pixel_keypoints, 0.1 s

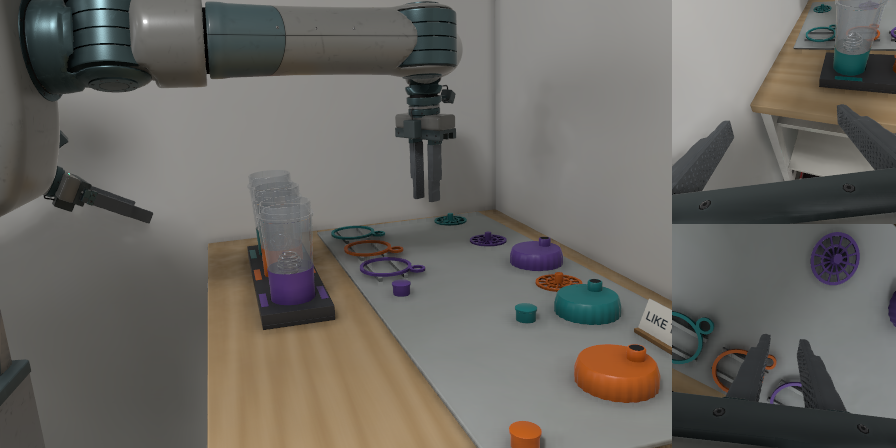R 189 -62 1329, 6 96 26, 60 17 -78, 34. L -422 -29 1345, 77 32 56, 53 19 -83, 128. Base. Camera 427, -7 -96 -26

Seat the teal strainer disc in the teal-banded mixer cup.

R587369500580452500598457500 L245449500311487500292470500 B503490552
